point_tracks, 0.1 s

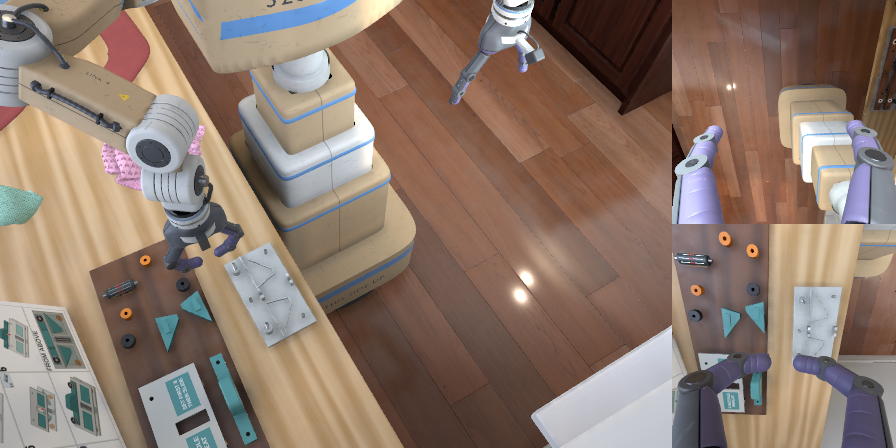R -204 57 993, 2 49 87, 88 -42 22, 20, tips 0 -20 130, 0 16 131. L 272 -252 1077, 1 50 87, -87 43 -24, 126, tips 0 75 146, 0 -74 147. Base. Camera 1778, -1 -50 -86
0: (193.0, 221.3, 0.888)
1: (198.0, 263.3, 0.988)
2: (220.7, 252.8, 0.997)
3: (0.000, -0.020, 0.130)
4: (0.000, 0.016, 0.131)
10: (505.0, 27.0, 0.973)
11: (455.2, 95.9, 1.059)
12: (522.0, 64.7, 1.095)
13: (0.000, 0.075, 0.146)
14: (0.000, -0.074, 0.147)
base: (0.000, 0.000, 0.000)

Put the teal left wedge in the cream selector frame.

0: (174.5, 236.1, 0.894)
1: (181.7, 276.3, 0.994)
2: (202.5, 266.9, 1.002)
3: (0.000, -0.016, 0.130)
4: (0.000, 0.017, 0.131)
10: (505.0, 27.0, 0.973)
11: (455.2, 95.9, 1.059)
12: (522.1, 64.7, 1.095)
